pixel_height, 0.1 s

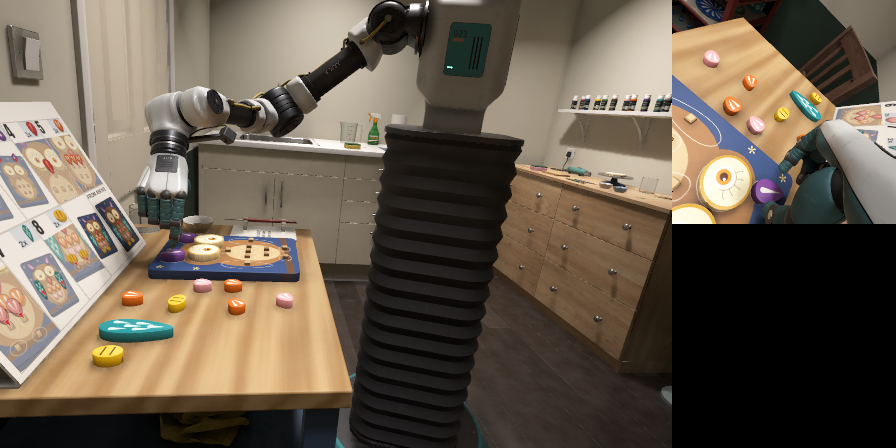R -259 240 662, 0 100 0, 26 0 -97, 20, tips 15 22 125, 15 71 126, 6 43 74, -10 41 65, -21 39 60. Base. Camera 305, 3 28 96, 100 -9 0

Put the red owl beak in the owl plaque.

R175234065500500500501t500500500i500500500m500500500r500500500l500500500 B480493500
